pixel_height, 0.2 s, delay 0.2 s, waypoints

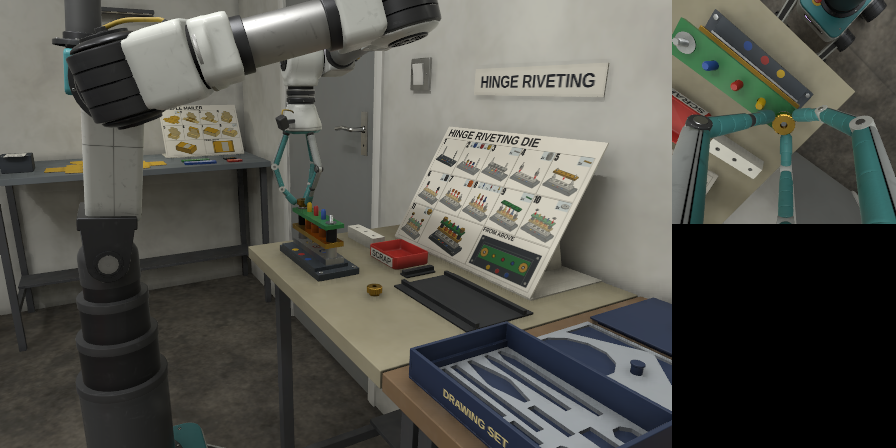R -73 233 1044, 0 100 0, -60 0 80, 25, tips 0 -19 199, 17 8 199, -15 12 200. Base. Camera 356, 0 27 96, 100 0 0

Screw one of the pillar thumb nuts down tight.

R302196128500499500506t500498500i503502500m497501499 B500500500
